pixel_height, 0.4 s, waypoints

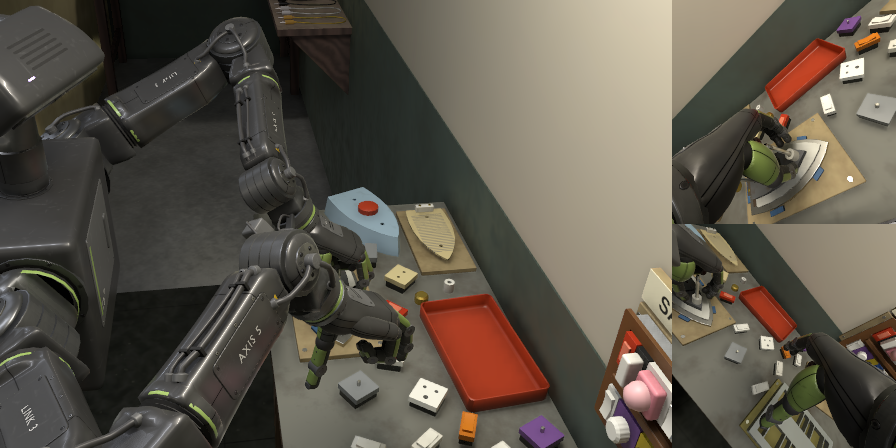R 40 626 645, 1 100 -1, 87 0 49, 96, tips 15 -12 123, 23 106 124, 6 106 125, -10 40 66, -21 39 60. L 22 714 888, 0 100 0, -99 0 -16, 32, tips 15 -23 125, 24 -70 126, 7 -70 125, -10 -40 66, -21 -39 59. Base. Camera 782, 1 55 84, 100 -3 0

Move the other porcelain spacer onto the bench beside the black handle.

R355363156500500500500t500500500i500500500m500500500r500500500l500500500 L337299056500500500497t500497500i500503500m500503500r500500500l500500500 B500500500
